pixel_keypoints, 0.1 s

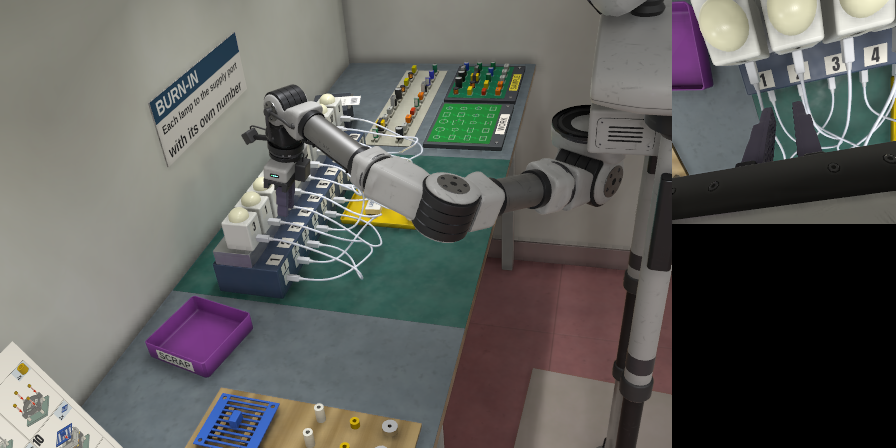R -100 -36 1403, -5 80 60, 32 -56 76, 20. Base. Camera 926, -13 -82 -56

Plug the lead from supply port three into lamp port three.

R471367499467453499474438499
